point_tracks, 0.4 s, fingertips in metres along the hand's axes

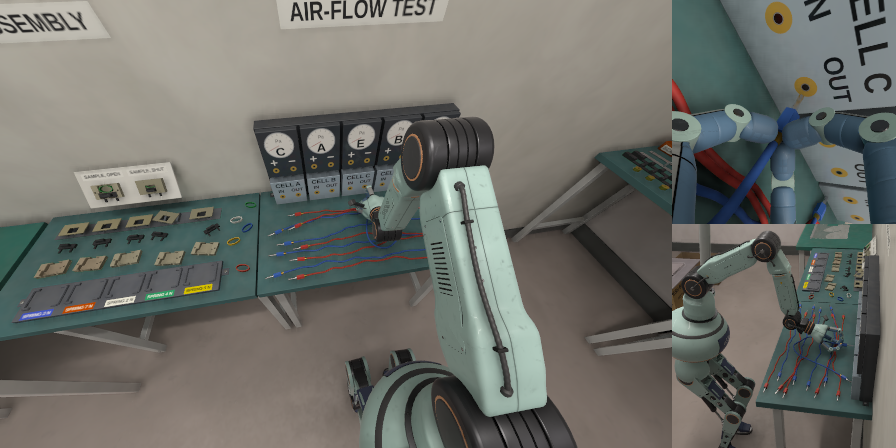R 127 -109 884, -9 -50 86, 75 -60 -27, 7, tips 0 -14 132, 7 4 130, -12 6 133. Base. Head -10 54. Camera 693, 0 -59 -81
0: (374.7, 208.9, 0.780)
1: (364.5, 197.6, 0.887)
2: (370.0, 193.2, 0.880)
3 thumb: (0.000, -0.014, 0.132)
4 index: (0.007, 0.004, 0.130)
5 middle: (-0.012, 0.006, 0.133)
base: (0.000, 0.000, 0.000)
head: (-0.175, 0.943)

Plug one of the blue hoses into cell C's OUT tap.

0: (372.4, 201.6, 0.763)
1: (365.5, 197.4, 0.880)
2: (369.3, 193.9, 0.876)
3 thumb: (0.000, -0.008, 0.130)
4 index: (0.002, 0.002, 0.128)
5 middle: (-0.004, 0.002, 0.128)
head: (-0.177, 0.940)
